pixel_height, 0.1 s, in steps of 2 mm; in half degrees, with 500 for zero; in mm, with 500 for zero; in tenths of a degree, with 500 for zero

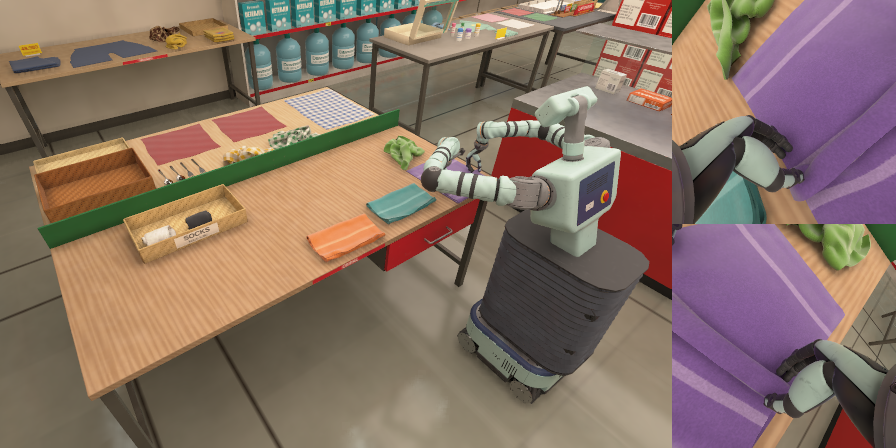R 669 1034 1646, 30 86 -41, -51 51 70, 28, tips 12 19 104, 18 60 105, 3 60 105. L 488 1034 1515, 34 86 -37, 58 -50 -64, 26, tips 12 -19 105, 18 -58 105, 3 -59 106. Base. Camera 1814, 0 64 77, 100 0 0

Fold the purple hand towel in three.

R474169390502500501499t500500500i500500500m500500500 L442184390502501501501t500500499i500499500m500499500
